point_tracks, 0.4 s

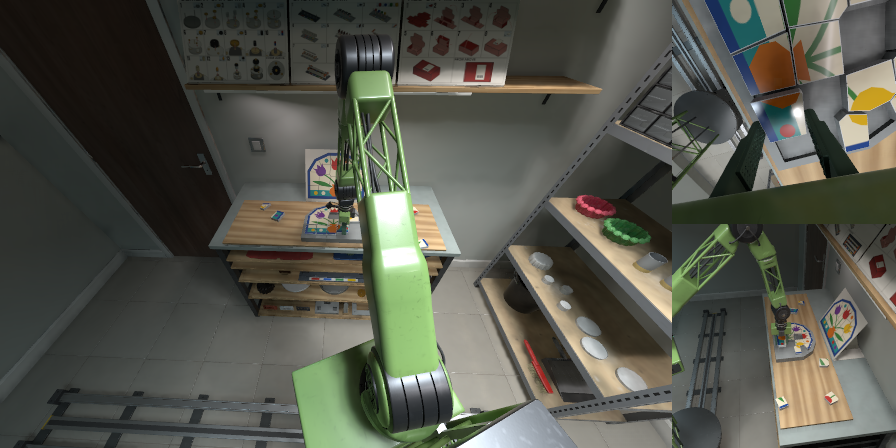R 42 25 1104, 0 71 71, 12 -70 70, 52. Base. Camera 1740, 0 -71 -70
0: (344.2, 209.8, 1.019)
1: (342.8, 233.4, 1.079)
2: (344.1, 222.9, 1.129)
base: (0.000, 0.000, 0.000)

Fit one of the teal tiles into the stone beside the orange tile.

0: (344.0, 211.5, 1.025)
1: (342.7, 234.1, 1.088)
2: (343.8, 225.1, 1.132)
